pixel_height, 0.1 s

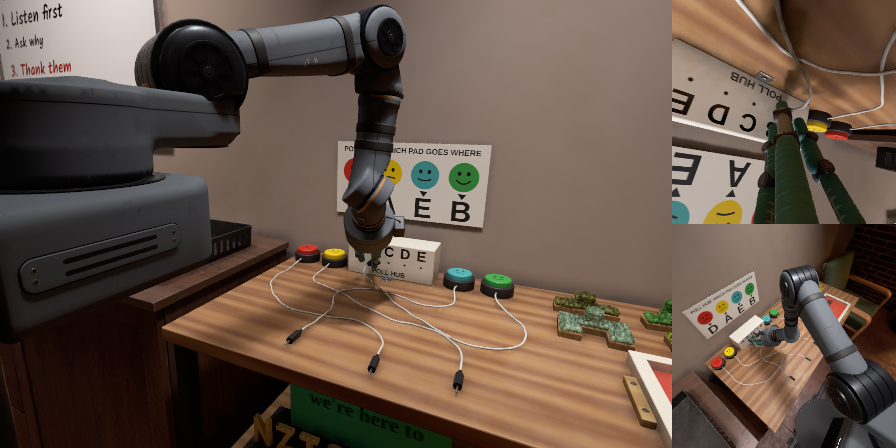R 87 294 871, 10 66 75, -52 67 -52, 25. Base. Camera 356, 0 24 97, 100 -2 0

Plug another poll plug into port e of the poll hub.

R367253080497495498500
